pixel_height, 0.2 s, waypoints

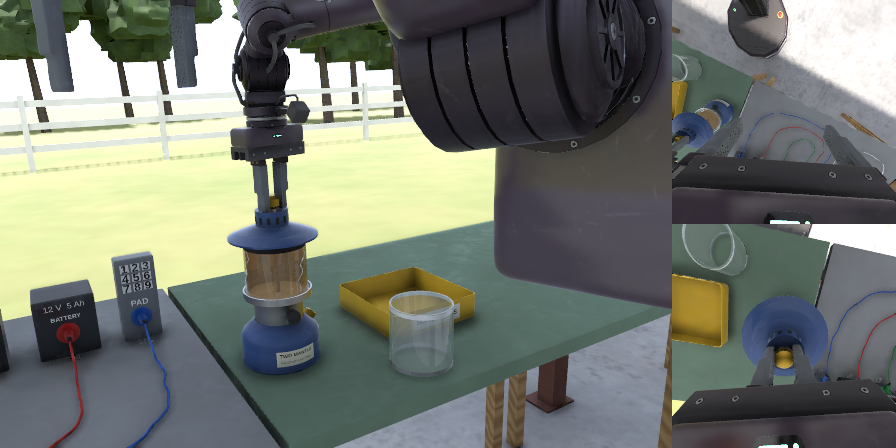R -110 178 857, 0 100 0, -71 0 -70, 23. L -183 -15 500, 0 100 0, -63 0 -78, 110. Base. Camera 452, -1 25 97, 100 4 0

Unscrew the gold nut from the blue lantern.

R272204268500474500489 L128075467500500500500 B500500500
